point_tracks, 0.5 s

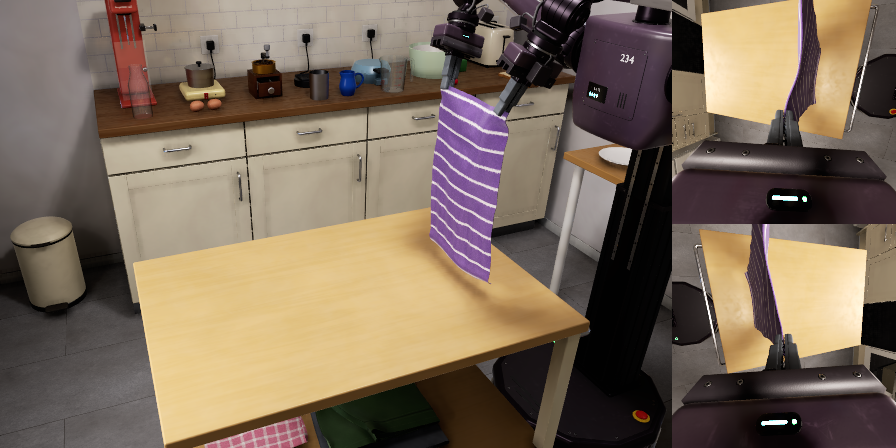R 251 -314 1318, -22 97 12, -87 -14 -47, 2. L 327 -225 1150, -40 76 51, 87 14 47, 2. Base. Camera 1597, 0 -88 -47
0: (459.4, 30.0, 1.303)
1: (450.4, 84.9, 1.323)
2: (442.7, 82.5, 1.312)
10: (536.5, 53.2, 1.089)
11: (505.4, 109.9, 1.155)
12: (497.3, 107.3, 1.145)
base: (0.000, 0.000, 0.000)

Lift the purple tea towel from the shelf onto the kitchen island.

0: (481.2, 28.6, 1.323)
1: (476.2, 83.3, 1.347)
2: (467.5, 81.6, 1.336)
10: (561.5, 51.2, 1.108)
11: (533.0, 107.5, 1.179)
12: (525.6, 106.0, 1.170)
